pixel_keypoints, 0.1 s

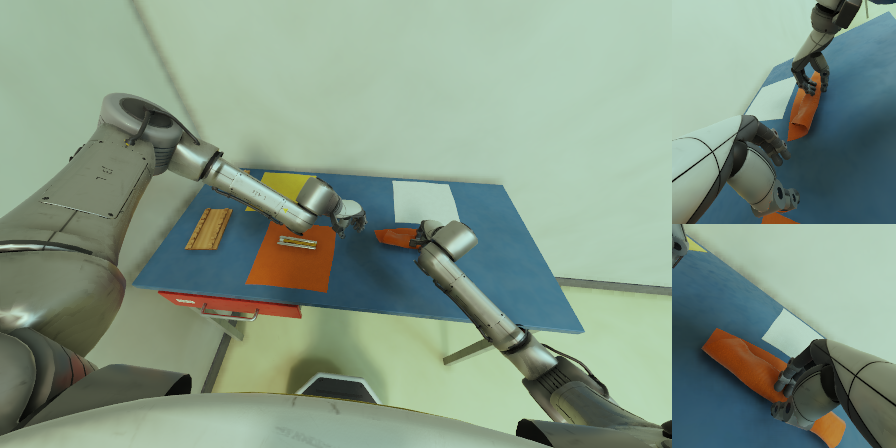R 288 72 762, 2 60 80, 17 -79 58, 14, tips 16 35 135, 25 66 136, 7 66 135, -11 66 131. L 48 26 739, -1 64 76, -82 43 -37, 41, tips 14 -22 134, 25 -80 136, 7 -79 136, -11 -80 132. Base. Head 6 50. Camera 795, 0 -64 -77

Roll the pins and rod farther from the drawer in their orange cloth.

R594499503t500500500i500501500m500500500r500500500 L516472500507515503520505498t500500500i500500500m500501500r500501500 E500500
